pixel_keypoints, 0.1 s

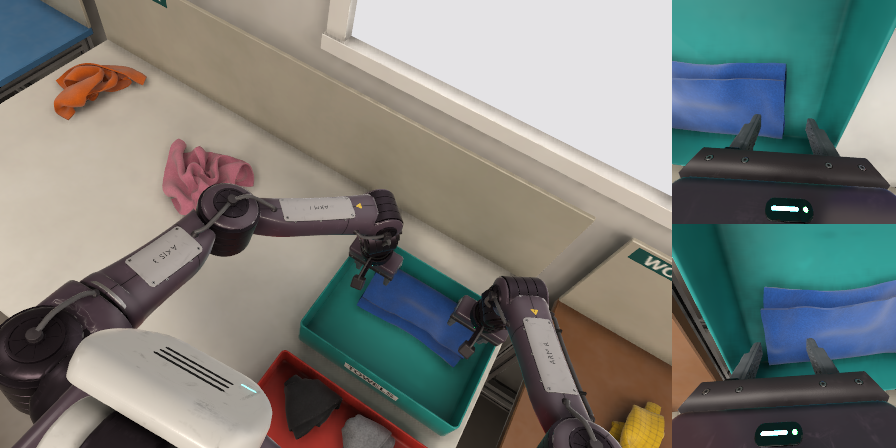R 295 238 1072, -6 40 91, -83 -52 17, 64. L 88 114 1123, 2 44 90, -83 -49 26, 64. Base. Camera 1872, 12 -54 -83

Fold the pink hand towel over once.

R651632478648667479614636480 L540535479521551481552580480 B500500500
